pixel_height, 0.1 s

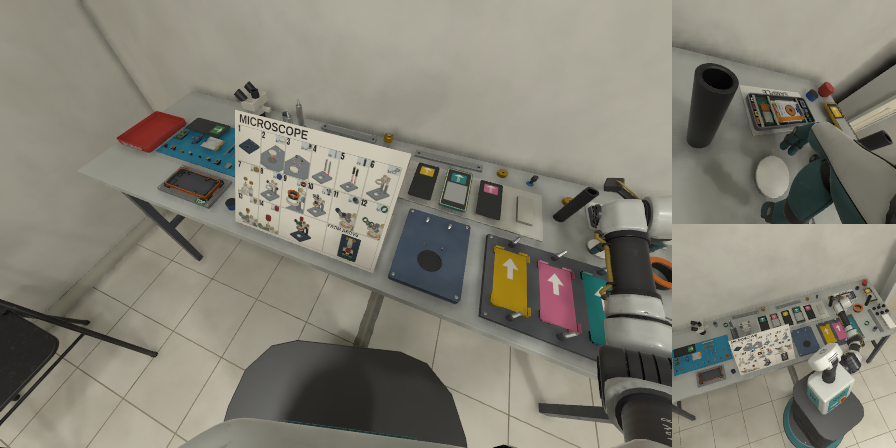R 684 552 309, 0 100 1, 93 0 37, 71, tips 15 4 124, 24 90 125, 6 90 125, -10 40 66, -21 39 60. Base. Camera 584, -1 82 57, 100 2 0

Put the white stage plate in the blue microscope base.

R603246018499500500499t500500500i500499500m500499500r500500499l500500500 B500500500
